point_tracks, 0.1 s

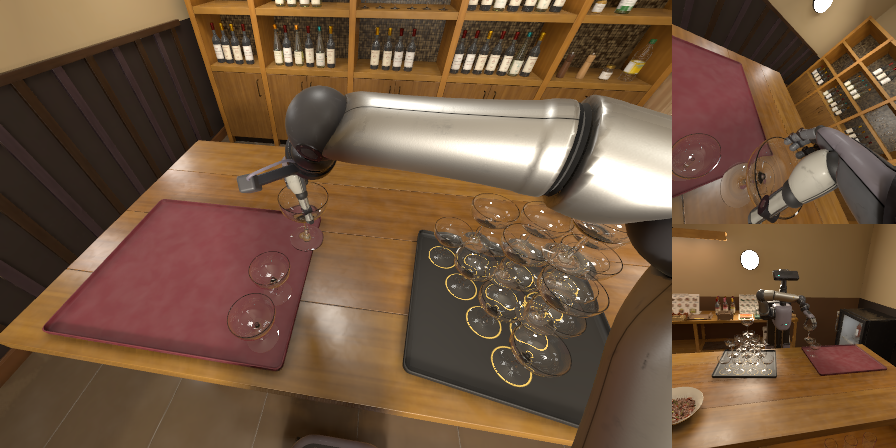R -63 -41 446, -1 69 73, -36 -68 64, 81, tips 9 -9 103, 18 88 103, 3 90 103, -12 86 101. Base. Camera 1500, 0 -69 -72
0: (289.9, 134.0, 0.359)
1: (306.8, 218.6, 0.414)
2: (290.8, 182.4, 0.479)
3: (0.009, -0.009, 0.103)
4: (0.018, 0.088, 0.103)
5: (0.003, 0.090, 0.103)
6: (-0.012, 0.086, 0.101)
base: (0.000, 0.000, 0.000)

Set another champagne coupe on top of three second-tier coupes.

0: (336.0, 119.8, 0.348)
1: (340.1, 207.5, 0.405)
2: (332.3, 173.7, 0.466)
3: (0.008, 0.003, 0.106)
4: (0.017, 0.085, 0.104)
5: (0.003, 0.085, 0.104)
6: (-0.011, 0.083, 0.102)
base: (0.000, 0.000, -0.001)
